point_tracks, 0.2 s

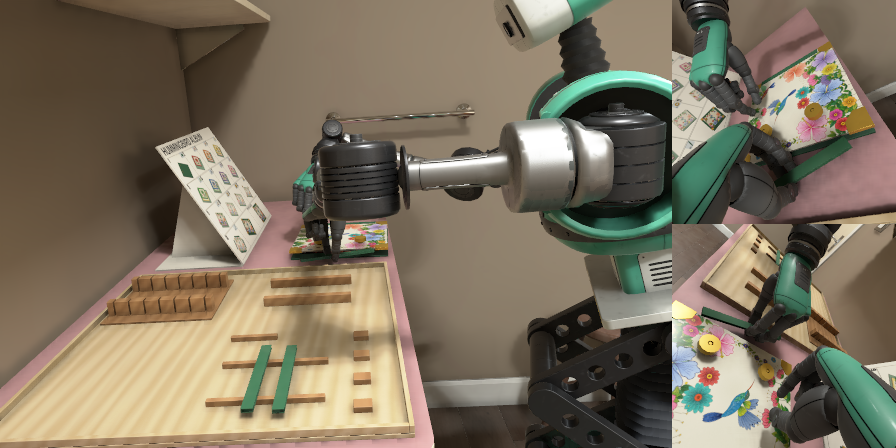R -45 -3 1290, -8 98 20, -33 16 -93, 4, tips 15 33 124, 16 61 126, 7 43 74, -10 41 66, -21 39 60. L -5 61 1172, 6 95 30, 24 28 -93, 9, tips 15 -34 124, 24 -57 125, 6 -58 125, -10 -43 56, -22 -42 51. Base. Camera 385, -7 -96 -26
0: (319.2, 169.5, 1.267)
1: (317.2, 221.0, 1.302)
2: (313.4, 222.6, 1.279)
3: (0.015, 0.033, 0.124)
4: (0.016, 0.061, 0.126)
5: (0.007, 0.043, 0.074)
6: (-0.010, 0.041, 0.066)
7: (-0.021, 0.039, 0.060)
10: (329.2, 196.4, 1.136)
11: (334.3, 254.5, 1.158)
12: (331.0, 250.0, 1.185)
13: (0.015, -0.034, 0.124)
14: (0.024, -0.057, 0.125)
15: (0.006, -0.058, 0.125)
16: (-0.010, -0.043, 0.056)
17: (-0.022, -0.042, 0.051)
base: (0.000, 0.000, 0.000)

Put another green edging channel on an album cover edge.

0: (319.2, 169.5, 1.267)
1: (317.2, 221.0, 1.301)
2: (313.4, 222.6, 1.279)
7: (-0.021, 0.040, 0.060)
10: (329.4, 196.5, 1.137)
11: (334.0, 253.9, 1.164)
12: (331.7, 250.7, 1.183)
13: (0.017, -0.056, 0.116)
14: (0.022, -0.047, 0.122)
15: (0.005, -0.048, 0.121)
17: (-0.021, -0.042, 0.051)
